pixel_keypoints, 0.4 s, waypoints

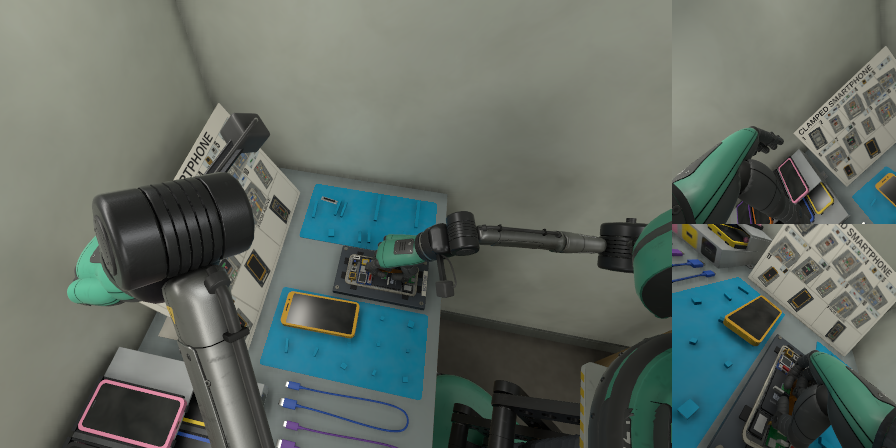R 115 118 822, -2 55 83, -98 -18 10, 3, tips 18 34 105, 18 60 106, 6 43 74, -10 40 66, -21 39 60. L -176 66 392, 1 55 84, 94 29 -20, 96, tips 15 12 123, 21 -106 124, 4 -106 125, -13 -107 122, -28 -104 102. Base. Camera 1617, -1 -55 -84

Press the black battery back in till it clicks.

R563526481559569483551567483t501508498i501493498m500500497r500500497l500500497 L273497506 B500500500
